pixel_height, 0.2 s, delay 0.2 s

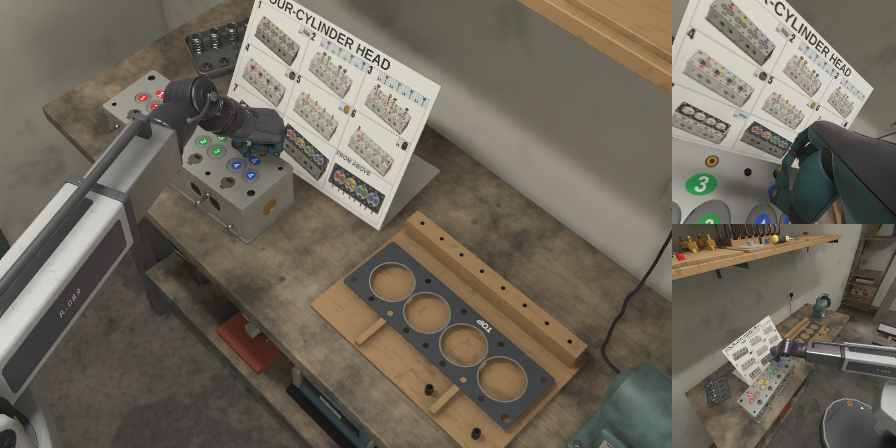R -134 1156 989, 0 100 1, 91 -1 42, 0, tips 18 37 104, 19 56 104, 7 33 76, -8 29 69, -17 31 61. Base. Camera 1274, 0 81 58, 100 0 0

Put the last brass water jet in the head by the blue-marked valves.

R262153111t500502498i501495497r500500499l501500501
